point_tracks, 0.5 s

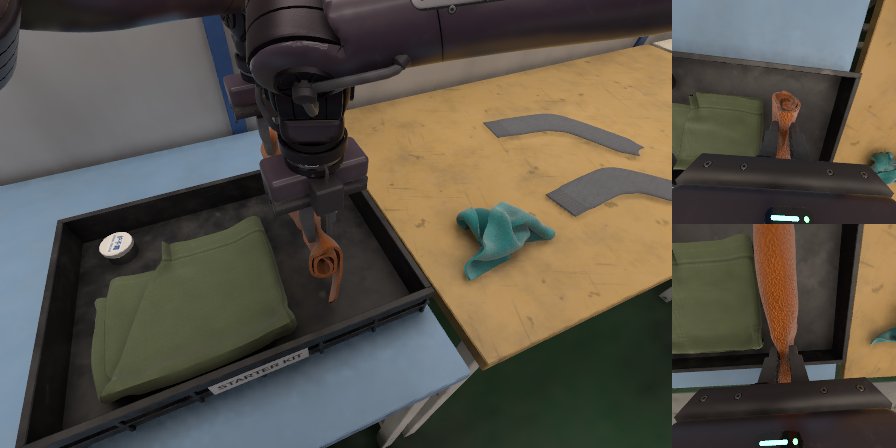R -24 7 445, -1 64 77, 92 -30 26, 14. L -104 -136 569, 0 66 75, 92 -30 26, 14. Base. Head 0 49. Camera 525, 0 -66 -76
0: (313.2, 157.4, 0.353)
1: (305.4, 232.0, 0.441)
2: (328.7, 224.3, 0.450)
10: (262.8, 74.4, 0.479)
11: (284.0, 141.5, 0.574)
12: (264.7, 146.3, 0.565)
base: (0.000, 0.000, 0.000)
head: (0.001, 0.851)

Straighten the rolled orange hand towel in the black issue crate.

0: (317.5, 177.3, 0.375)
1: (309.7, 244.3, 0.463)
2: (330.7, 237.1, 0.472)
10: (268.0, 93.3, 0.501)
11: (287.0, 155.0, 0.596)
12: (269.6, 159.6, 0.587)
